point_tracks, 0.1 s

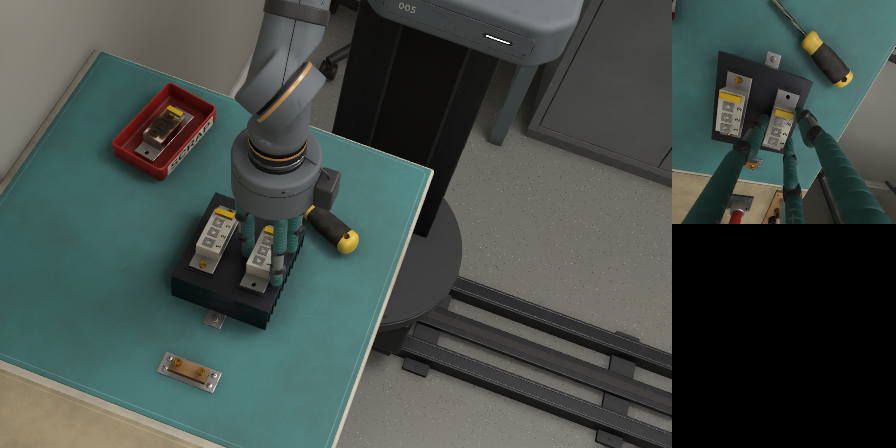R -80 39 1158, -8 59 80, 75 -50 44, 47. Base. Camera 1915, 14 -54 -83
0: (273.9, 195.4, 1.062)
1: (250.3, 267.8, 1.144)
2: (291.4, 240.7, 1.173)
base: (0.000, 0.000, 0.000)

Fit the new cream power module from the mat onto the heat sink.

0: (273.2, 195.9, 1.064)
1: (253.1, 267.1, 1.147)
2: (289.4, 243.0, 1.173)
